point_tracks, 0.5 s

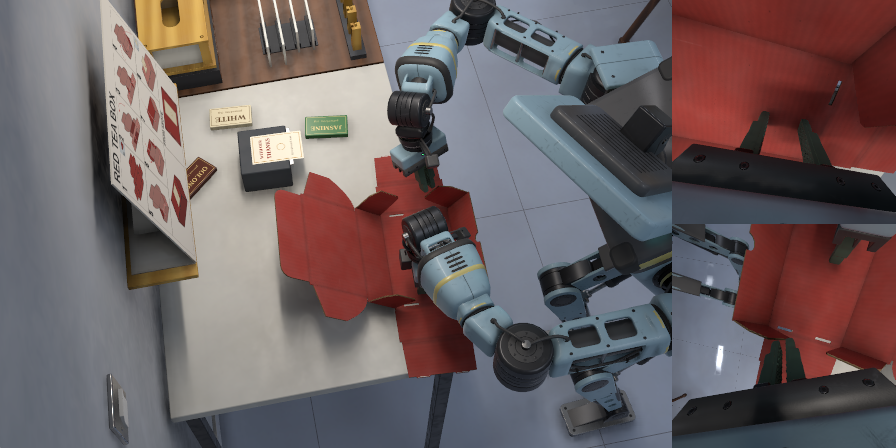R 194 -86 1872, 24 67 70, -82 52 -22, 7. L 177 115 1842, 4 51 86, 12 85 -51, 42. Base. Camera 2468, -5 -51 -86
0: (416.2, 141.3, 1.788)
1: (430.9, 179.5, 1.875)
2: (420.7, 186.1, 1.869)
10: (421.8, 250.0, 1.739)
11: (421.7, 290.7, 1.826)
12: (416.8, 264.7, 1.858)
base: (0.000, 0.000, 0.000)

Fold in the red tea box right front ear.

0: (392.7, 147.1, 1.750)
1: (426.2, 174.0, 1.846)
2: (376.5, 191.1, 1.848)
10: (421.4, 253.1, 1.749)
11: (421.8, 293.5, 1.836)
12: (416.7, 267.5, 1.868)
